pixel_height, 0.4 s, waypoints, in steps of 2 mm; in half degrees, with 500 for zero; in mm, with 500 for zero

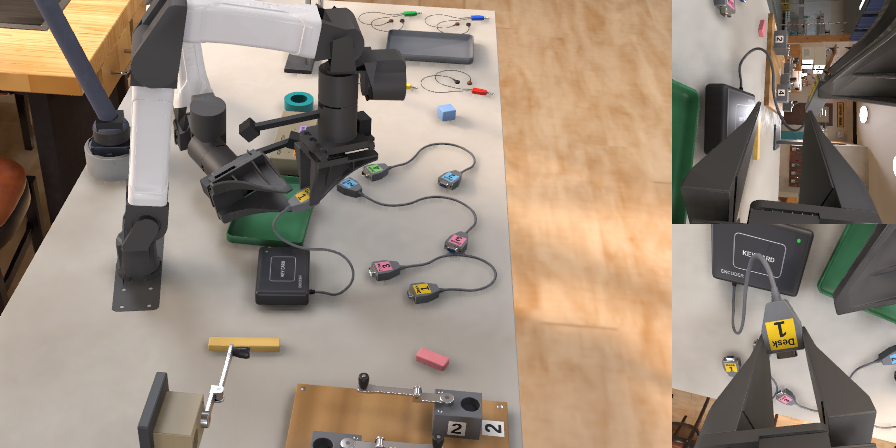R -21 841 1242, 0 100 -5, -42 5 91, 31. L -55 883 1292, 57 11 -81, -14 -96 -23, 40. Camera 1778, 1 59 81, 100 -2 0

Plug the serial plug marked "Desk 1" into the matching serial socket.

R308192469500500500490 L279186459495509483500
